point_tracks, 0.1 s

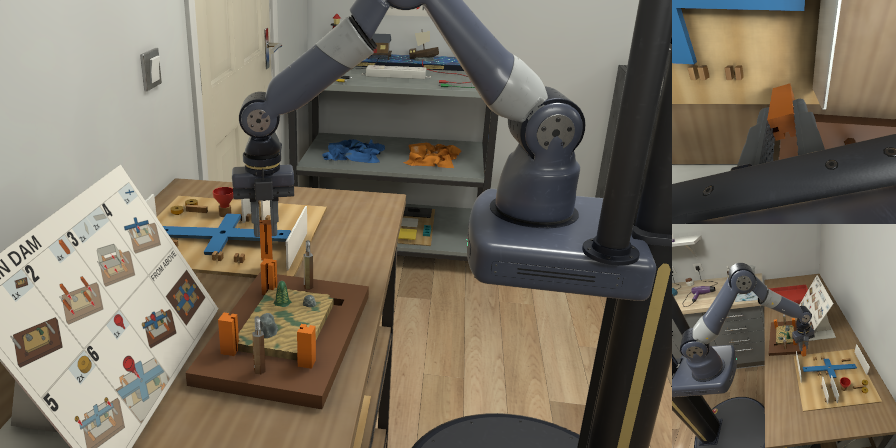R -134 9 1307, 0 91 42, 99 -5 11, 21. Base. Camera 1492, 1 -91 -42
0: (261.7, 168.7, 1.257)
1: (253.6, 228.5, 1.305)
2: (275.4, 227.3, 1.309)
base: (0.000, 0.000, 0.000)

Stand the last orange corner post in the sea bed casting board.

0: (260.6, 143.4, 1.235)
1: (258.0, 204.9, 1.285)
2: (269.0, 204.3, 1.287)
